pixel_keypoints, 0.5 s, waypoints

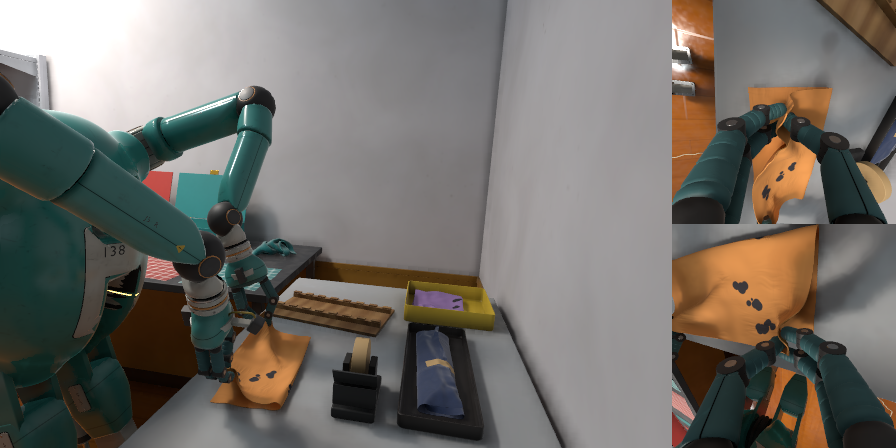R -189 245 727, 1 85 52, -14 52 -84, 0, tips 0 -7 146, 12 5 148, -12 0 146. L -156 208 940, 32 93 16, 95 -31 -11, 0, tips 0 5 146, 12 -5 147, -12 -5 148. Base. Camera 420, 5 -99 -17

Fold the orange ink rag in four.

R374653507389721509383739504t500517491i500484493m500492496 L406579506431651505423656505t500484492i500512495m500514493 B500500500
